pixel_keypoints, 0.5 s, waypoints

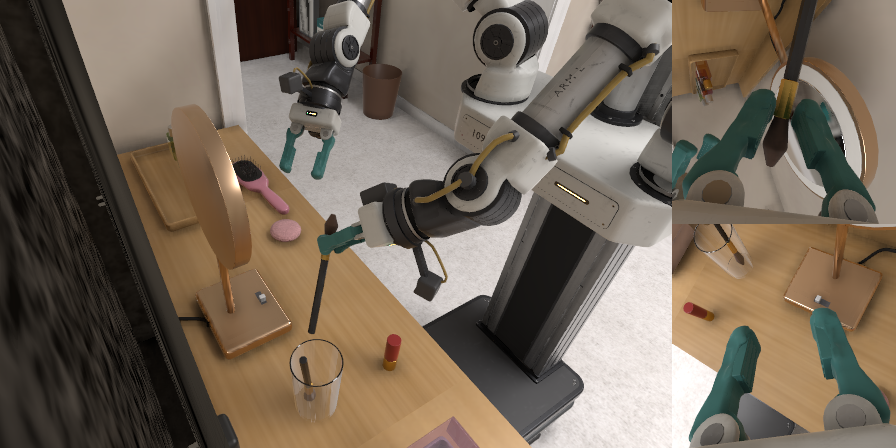R -52 -89 699, -26 96 -9, -95 -23 23, 36. L -1 24 568, -78 30 55, -57 1 -82, 12. Camera 644, 4 -75 -66

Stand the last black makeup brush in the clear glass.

R486305500482418500449407500 L593511443496565432499550416
